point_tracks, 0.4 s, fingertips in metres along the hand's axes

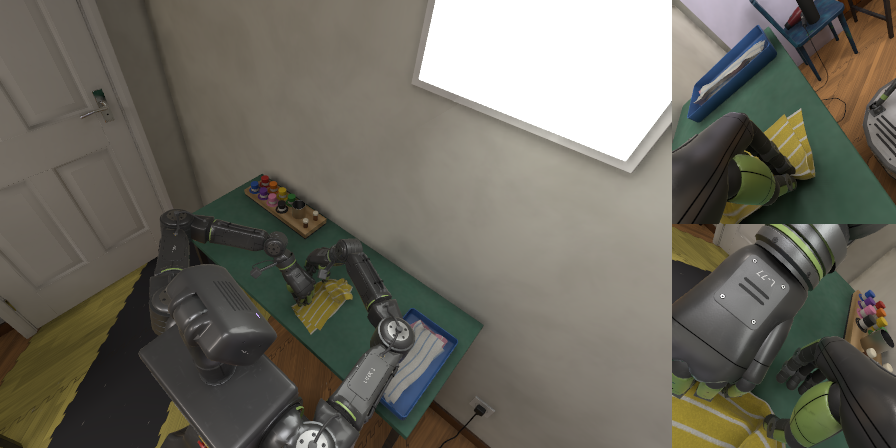R -61 176 1236, -3 71 71, -80 -44 40, 37, tips 15 21 124, 21 73 125, 4 73 125, -13 73 121, -28 75 109. L -120 257 1198, -3 70 71, -76 -48 44, 0, tips 12 -39 125, 17 -51 125, 5 -51 126, -12 -47 122, -28 -49 110. Base. Camera 1076, 5 -69 -72
0: (316.7, 252.0, 1.151)
1: (323.6, 279.3, 1.225)
2: (310.4, 270.9, 1.248)
3 thumb: (0.015, 0.021, 0.124)
4 index: (0.021, 0.073, 0.125)
5 middle: (0.004, 0.073, 0.125)
6 ring: (-0.013, 0.073, 0.121)
7 little: (-0.028, 0.075, 0.109)
10: (297.0, 279.9, 1.112)
11: (296.3, 299.7, 1.202)
12: (300.6, 303.3, 1.194)
13 thumb: (0.012, -0.039, 0.125)
14 index: (0.017, -0.051, 0.125)
15 middle: (0.005, -0.051, 0.126)
16 ring: (-0.012, -0.047, 0.122)
17 little: (-0.028, -0.049, 0.110)
base: (0.000, 0.000, 0.000)

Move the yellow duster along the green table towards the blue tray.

0: (324.7, 246.3, 1.136)
1: (331.2, 274.3, 1.209)
2: (317.5, 265.8, 1.232)
3 thumb: (0.015, 0.020, 0.125)
5 middle: (0.004, 0.074, 0.126)
6 ring: (-0.013, 0.072, 0.121)
7 little: (-0.028, 0.074, 0.109)
10: (297.0, 279.9, 1.112)
11: (296.2, 299.7, 1.202)
12: (300.7, 303.3, 1.193)
13 thumb: (0.018, -0.065, 0.115)
14 index: (0.020, -0.035, 0.119)
15 middle: (0.004, -0.043, 0.121)
17 little: (-0.028, -0.049, 0.109)
